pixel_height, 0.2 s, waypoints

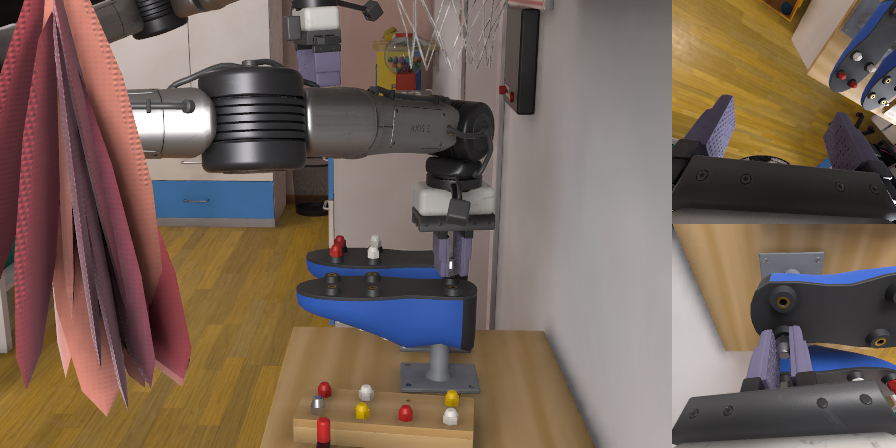R 146 347 1055, 0 100 0, -99 0 -11, 14. L -28 139 1351, 5 100 -3, 27 -4 -96, 94. Camera 500, 0 27 96, 100 1 0

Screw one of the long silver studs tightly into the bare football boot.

R451263153500563499486 L318075362
